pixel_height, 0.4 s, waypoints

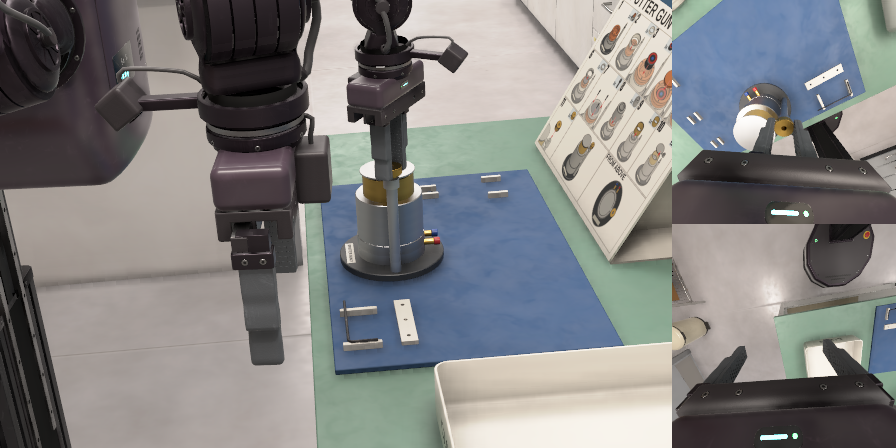R -67 358 616, 0 100 0, 4 0 100, 110. L 32 503 1174, 0 100 0, -52 0 -85, 26. Base. Camera 672, -3 44 90, 100 7 0

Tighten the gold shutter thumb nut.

R274297314500500500500 L389163169500608500475 B500500500
